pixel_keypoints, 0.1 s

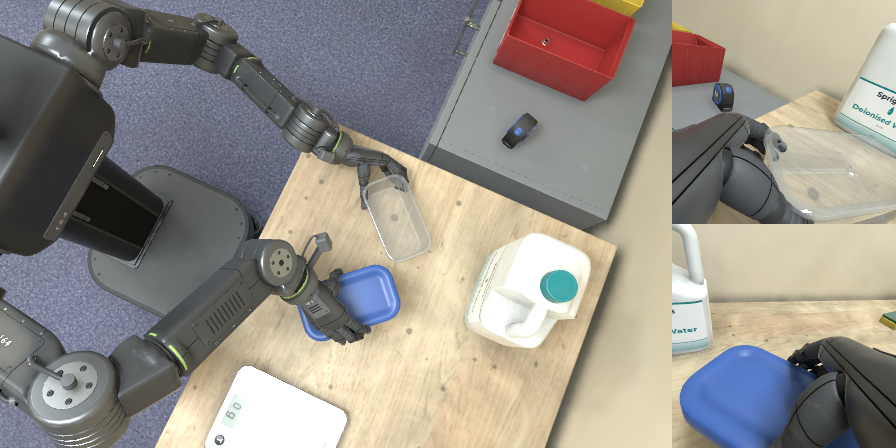R 27 132 916, 45 -3 89, 41 89 -18, 81, tips 13 -14 101, 17 94 101, 3 93 102, -10 92 101, -24 95 80. L 97 -57 1043, 35 87 33, -91 40 -9, 73, tips 13 8 104, 17 -79 105, 4 -78 106, -10 -72 102, -22 -72 93. Camera 1042, 1 -20 -98

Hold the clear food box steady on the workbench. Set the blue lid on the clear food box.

R488637498498569496535632502t499513503i500491503m500498500r500496501l500496503 L542378498527473499566466494t500481503i499514501m499506500r500500500l499498499
